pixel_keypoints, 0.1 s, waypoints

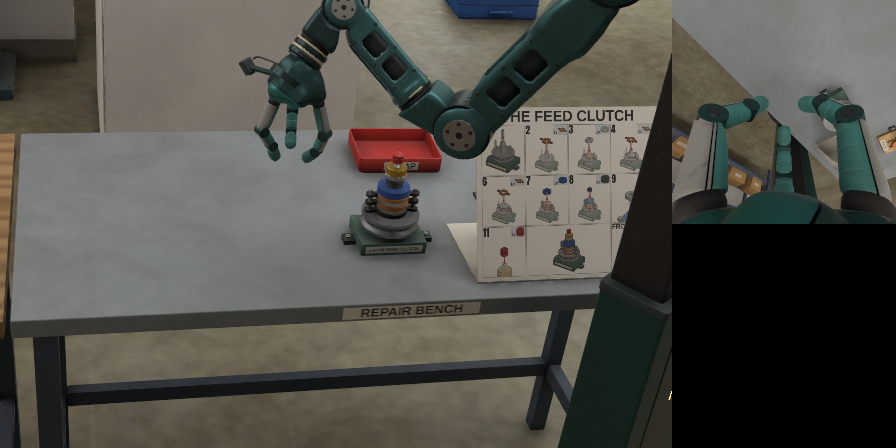R -72 -123 1818, -10 84 53, 83 -22 52, 41, tips 0 -30 152, 25 14 153, -25 14 153. Base. Camera 1087, 9 -84 -53

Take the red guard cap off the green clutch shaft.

R510278533484374538522375527t500501500i501500500m499500500 B501500500
